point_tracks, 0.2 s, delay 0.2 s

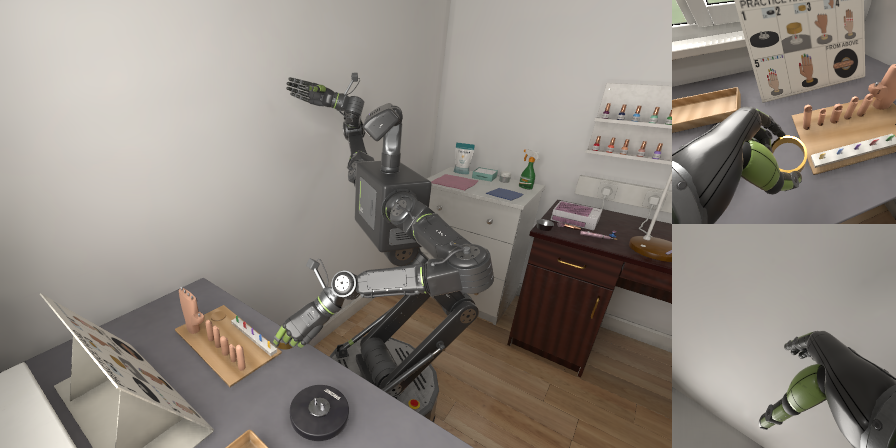R -132 -505 1372, -74 1 -67, -60 -46 66, 96, tips 15 -12 123, 21 106 124, 4 106 125, -13 107 122, -28 104 102. L -130 297 997, -42 64 64, 64 -30 71, 36, tips 15 -11 124, 15 -80 126, 6 -45 63, -10 -43 56, -22 -42 51. Base. Camera 789, 1 -91 -42
0: (323.7, 91.1, 1.452)
1: (307.3, 87.1, 1.334)
2: (290.1, 80.2, 1.410)
3: (0.015, -0.012, 0.123)
4: (0.021, 0.106, 0.124)
5: (0.004, 0.106, 0.125)
6: (-0.013, 0.107, 0.122)
7: (-0.028, 0.104, 0.102)
10: (302.2, 313.8, 0.920)
11: (293.2, 330.6, 1.017)
12: (277.7, 341.4, 0.978)
13: (0.015, -0.011, 0.124)
14: (0.015, -0.080, 0.126)
15: (0.006, -0.045, 0.063)
16: (-0.010, -0.043, 0.056)
17: (-0.022, -0.042, 0.051)
base: (0.000, 0.000, 0.000)

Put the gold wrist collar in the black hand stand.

0: (323.9, 91.0, 1.452)
1: (307.5, 87.0, 1.334)
2: (290.3, 80.2, 1.410)
10: (334.0, 329.3, 0.862)
11: (318.8, 347.4, 0.953)
12: (307.9, 356.3, 0.924)
13: (0.016, -0.027, 0.123)
14: (0.016, -0.066, 0.124)
